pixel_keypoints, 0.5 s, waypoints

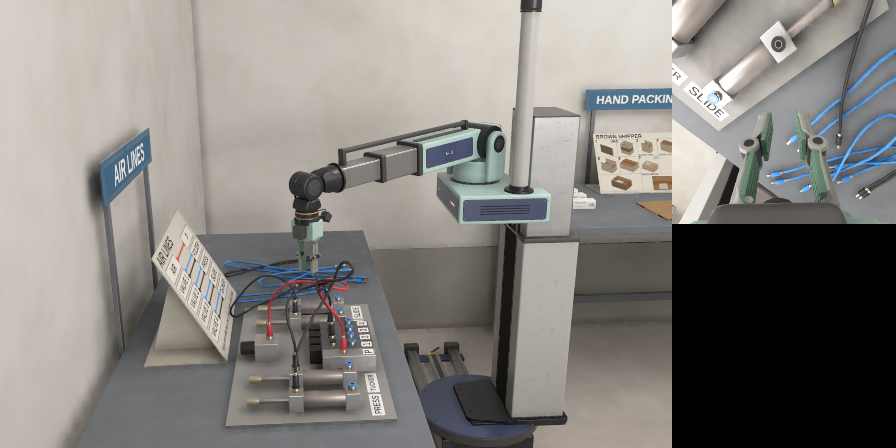R -76 116 1900, 1 96 29, -86 -14 49, 25. Base. Camera 1591, -1 -96 -28

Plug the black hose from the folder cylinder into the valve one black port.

R443534535463571564450568561 B500500500
